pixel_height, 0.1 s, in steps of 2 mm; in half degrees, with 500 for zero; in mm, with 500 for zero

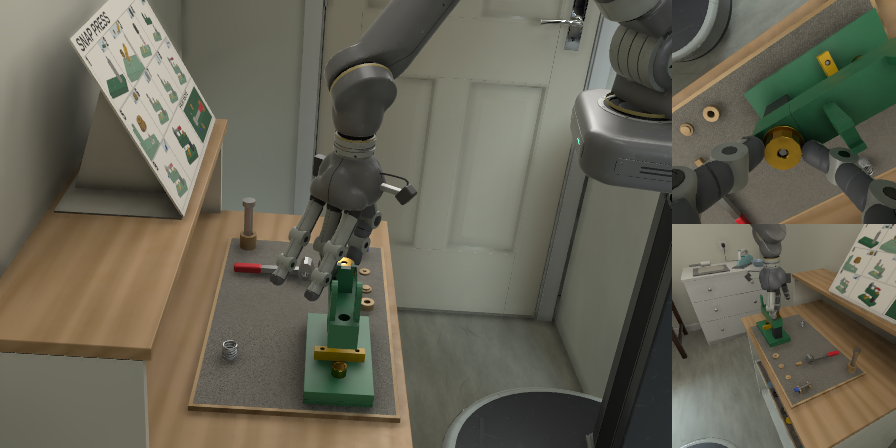R 59 627 1097, 0 100 0, -58 0 -81, 30, tips 0 -28 176, 30 122 159, 0 25 178, -30 123 159. Camera 1546, 3 46 89, 100 -7 0

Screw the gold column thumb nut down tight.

R343258460500504500496t500499500i500503497m500495500r500502498
